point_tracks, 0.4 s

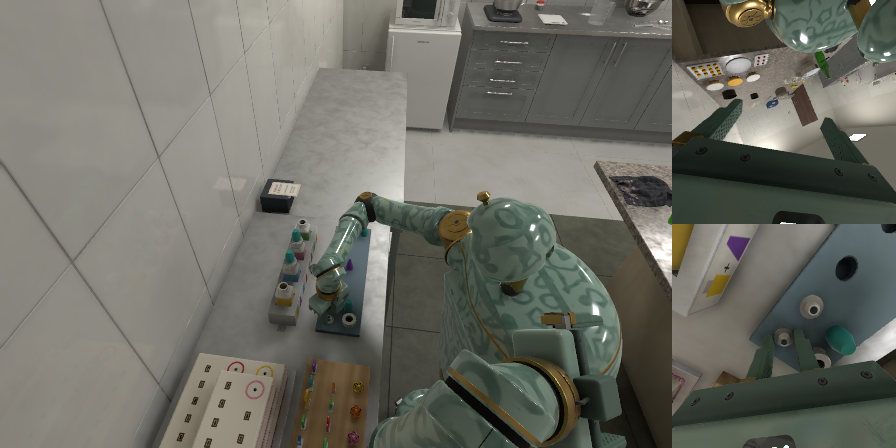R -20 272 1151, 0 72 69, 71 -48 51, 29. L 281 166 419, 81 11 58, -4 -97 24, 110. Base. Camera 1846, 0 -72 -69
0: (327.8, 291.1, 1.068)
1: (322.1, 320.8, 1.139)
2: (334.1, 310.8, 1.164)
10: (541.9, 394.4, 0.350)
11: (586.8, 315.9, 0.435)
12: (610.4, 445.6, 0.404)
base: (0.000, 0.000, 0.000)

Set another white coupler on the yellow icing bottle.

0: (327.9, 291.1, 1.070)
1: (324.7, 318.7, 1.145)
2: (331.8, 312.9, 1.160)
10: (541.8, 394.3, 0.350)
11: (586.7, 315.8, 0.435)
12: (610.3, 445.5, 0.404)
